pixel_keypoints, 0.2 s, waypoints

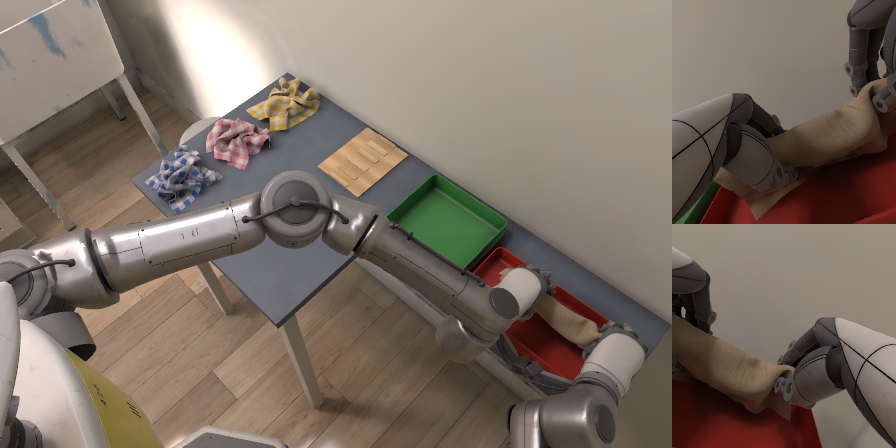R 465 207 907, 32 10 94, 64 -75 -14, 0, tips 18 48 132, 24 64 136, 7 63 135, -11 57 132. L 381 143 977, 51 26 82, -54 84 7, 18, tips 16 -32 134, 25 -67 136, 6 -66 135, -11 -67 132. Base. Camera 968, -7 -56 -83

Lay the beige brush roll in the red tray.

R773691501757684501765672502t501515493i499487495m499494497r500500500 L685599500694622500701607501t500497499i500503499m500501500r500500500 B500500500
